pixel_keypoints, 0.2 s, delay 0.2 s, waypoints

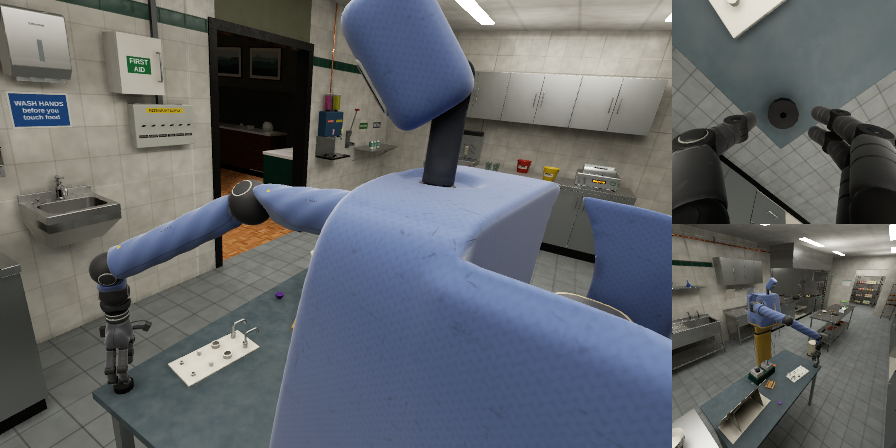R -647 442 1127, -8 94 33, 25 34 -91, 70, tips 0 -47 177, 15 45 178, -15 45 178. Base. Camera 921, 8 -94 -34

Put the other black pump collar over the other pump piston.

R282666500289698504282732497t500500500i500501501m500500500 B500501500
